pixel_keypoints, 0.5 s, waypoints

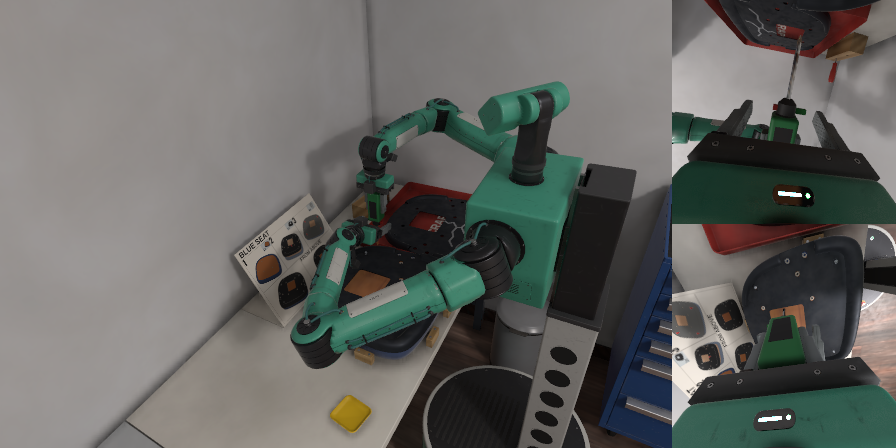R 131 -54 1480, 9 81 57, 84 25 -48, 42. L 126 -3 1491, 54 -28 79, -84 -24 49, 90. Base. Camera 1877, -10 -82 -56

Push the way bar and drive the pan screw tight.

R537425499532470498546476501 L528513505532491504561502505 B500500500
